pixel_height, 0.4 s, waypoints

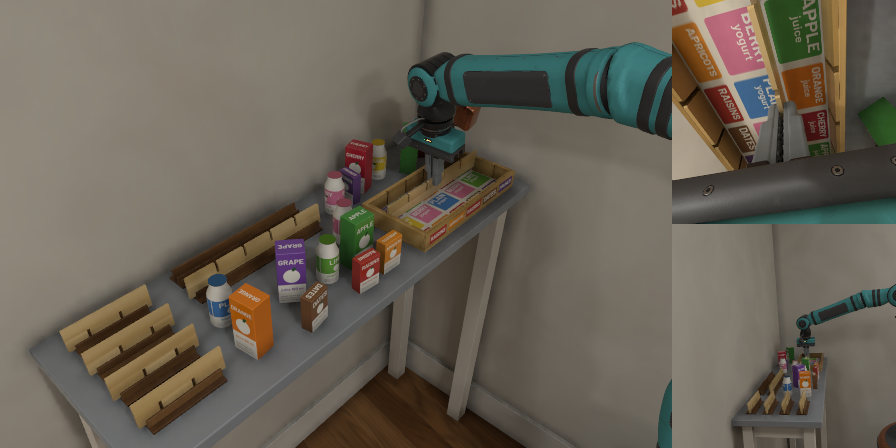R 207 629 1047, 10 99 10, -73 0 68, 3. Camera 685, 0 58 81, 100 0 0

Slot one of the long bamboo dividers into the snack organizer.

R432183040500500500497
